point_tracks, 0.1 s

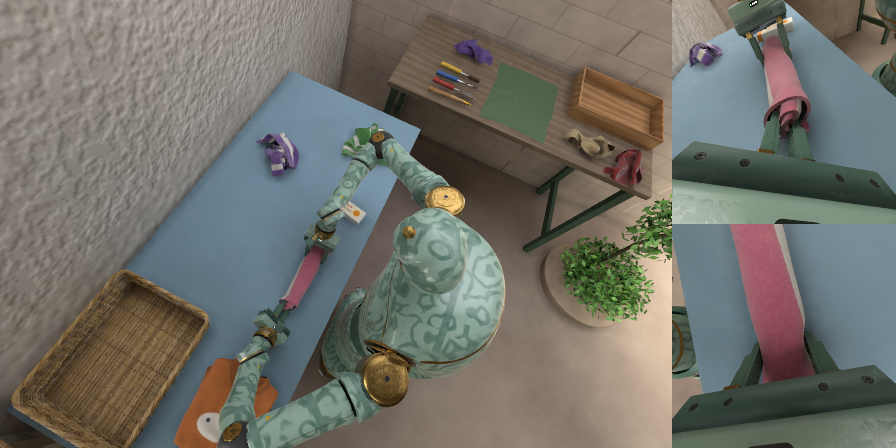R -76 119 1189, -28 72 63, -90 -43 9, 55. L -168 270 1088, 33 -53 78, 57 77 28, 12. Base. Camera 1148, 12 -42 -90
0: (322.6, 232.3, 1.114)
1: (323.4, 260.0, 1.186)
2: (305.1, 251.0, 1.193)
10: (267.2, 332.3, 0.994)
11: (287.8, 307.1, 1.092)
12: (281.9, 300.4, 1.083)
base: (0.000, 0.000, 0.000)

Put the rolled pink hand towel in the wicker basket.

0: (322.7, 232.3, 1.114)
1: (323.1, 259.8, 1.186)
2: (305.5, 251.2, 1.193)
10: (267.2, 332.2, 0.994)
11: (287.3, 306.5, 1.091)
12: (282.4, 301.0, 1.084)
